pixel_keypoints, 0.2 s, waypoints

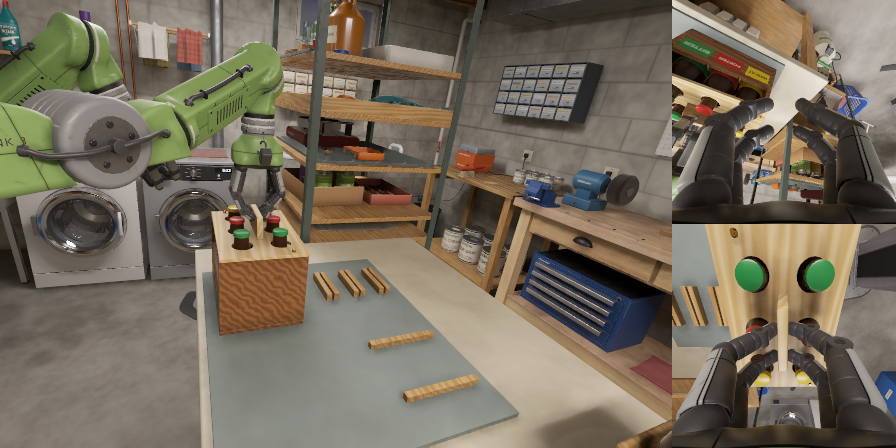R -158 -25 678, -11 94 34, -91 4 -41, 6, tips 18 -12 146, 18 10 146, -18 9 146, -18 -13 146. L -356 -95 704, 27 79 55, -72 -22 66, 23, tips 19 20 146, 18 -20 147, -18 -20 146, -18 20 146. Base. Camera 431, 11 -93 -34

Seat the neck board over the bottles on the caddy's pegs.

R421389501424480499414481502t500499500i500501500m500501500r500499500 L291346500322427503331431497t500500500i500500500m500500500r500500500 B500500500
